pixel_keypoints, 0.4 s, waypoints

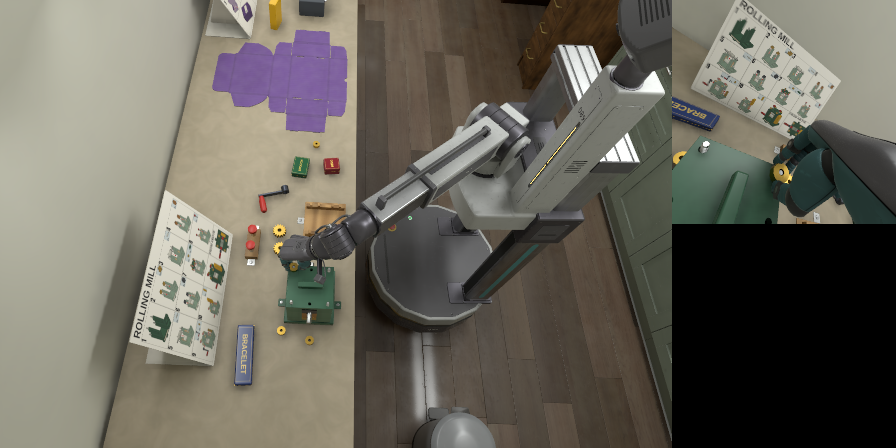R -118 119 1281, -6 48 88, -95 -29 10, 15, tips 12 32 122, 25 62 123, 5 62 122, -8 29 64, -17 31 56. Base. Camera 1370, 6 -47 -88

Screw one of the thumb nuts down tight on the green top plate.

R455535500460564500454560500t515530485i496483494m500488495r500500499l501500501 B500500500
